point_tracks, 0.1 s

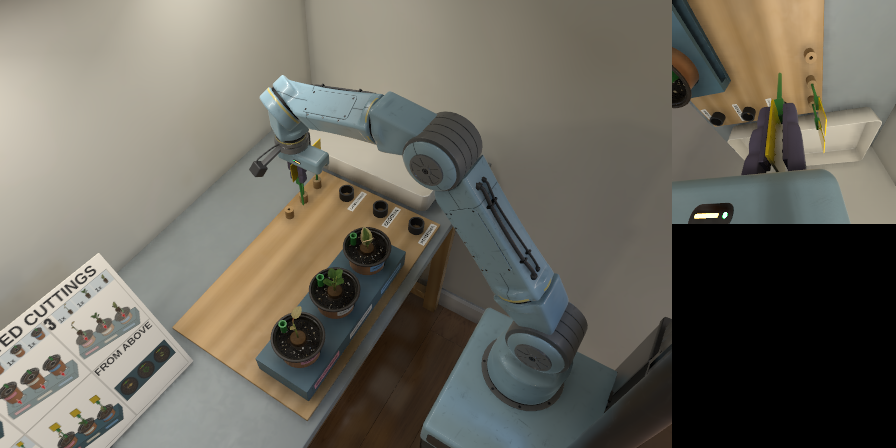R -86 -108 1114, 3 61 79, -84 -40 35, 11. Base. Camera 1797, -4 -62 -78
0: (289.6, 131.4, 1.019)
1: (301.2, 175.8, 1.108)
2: (289.6, 170.6, 1.119)
base: (0.000, 0.000, 0.000)

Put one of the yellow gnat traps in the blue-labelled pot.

0: (307.8, 132.9, 0.978)
1: (316.2, 178.6, 1.068)
2: (308.2, 175.0, 1.075)
